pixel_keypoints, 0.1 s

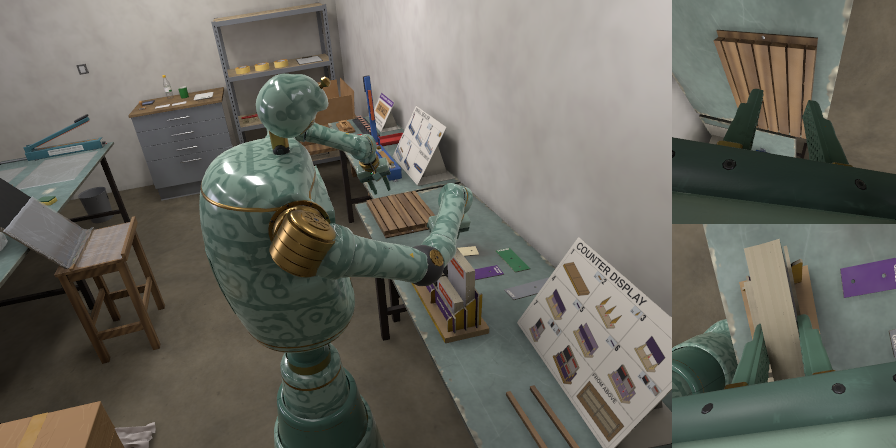R 328 57 1408, 4 59 80, 98 -19 9, 26. L 167 -130 1698, 37 62 69, -93 27 26, 40. Base. Camera 933, -13 -87 -48

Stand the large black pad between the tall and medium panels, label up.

R612492500596531500616524501 L534411500 B500500500
